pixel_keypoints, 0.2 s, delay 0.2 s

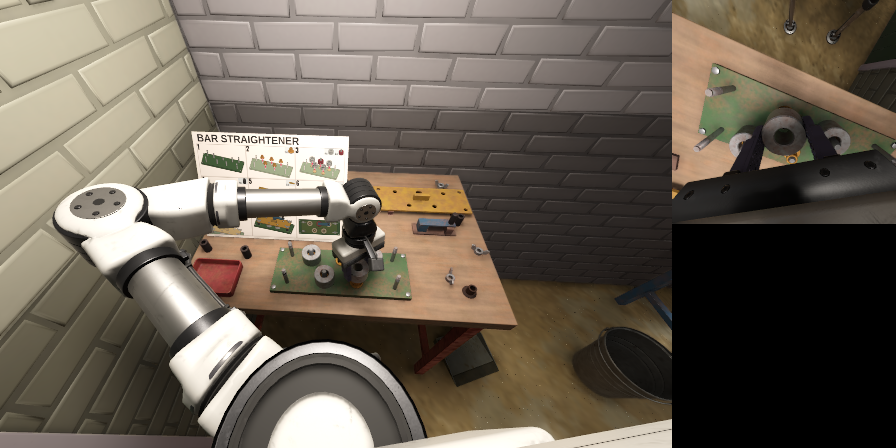R 54 113 622, 5 70 71, -85 41 -34, 52. Base. Camera 628, 0 -65 -76

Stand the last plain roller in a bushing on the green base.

R521528532530565525510582530 B500500500
